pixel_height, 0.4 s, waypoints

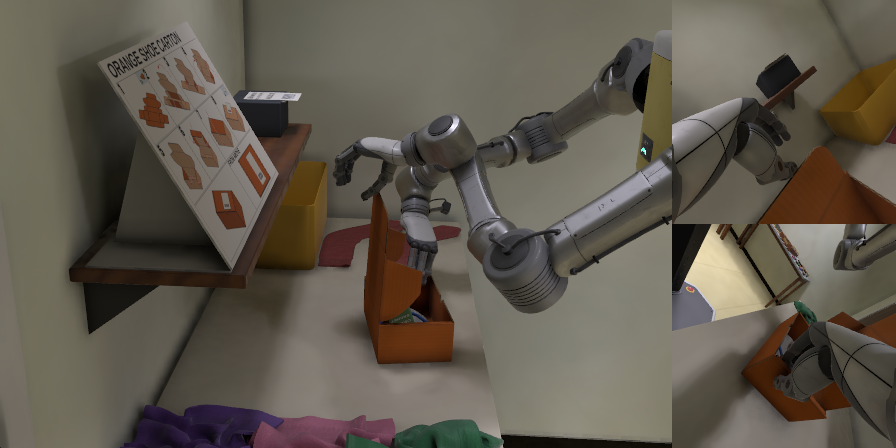R 178 732 1596, -23 96 -18, 22 -13 -97, 3, tips 17 40 133, 24 60 135, 6 59 135, -11 58 131. L 47 493 1533, -43 87 23, 76 49 -42, 35, tips 14 -25 134, 24 -77 135, 7 -77 135, -11 -77 131. Base. Camera 803, 0 35 94, 100 -1 0

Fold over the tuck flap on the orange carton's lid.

R413284061500500499497t503527488i498483493m500492496r500497499 L361184308499500498515t498511500i500493500m500492500r500492500
